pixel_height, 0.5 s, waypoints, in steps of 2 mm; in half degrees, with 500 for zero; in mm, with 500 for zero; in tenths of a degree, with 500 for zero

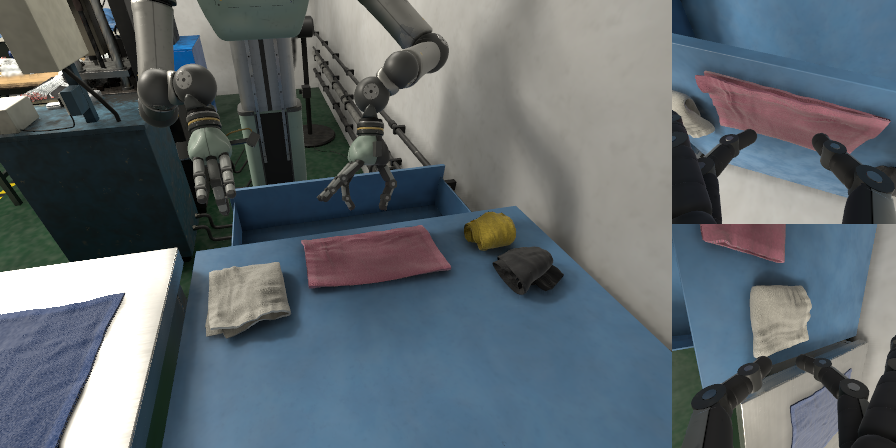R -224 379 540, 20 79 -58, 25 -61 -75, 24, tips 0 -22 145, 23 102 129, 0 20 146, -23 103 129. L 61 446 640, -5 85 -52, 96 19 22, 58, tips 0 39 145, 23 -101 130, 0 -36 147, -23 -103 129. Base. Camera 1378, -1 62 78, 100 2 0

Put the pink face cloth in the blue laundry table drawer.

R222205499500500500499t500500500i500501499m500500500r500500500 L369239448515506481501t500500500i500498499m500500500r500499501
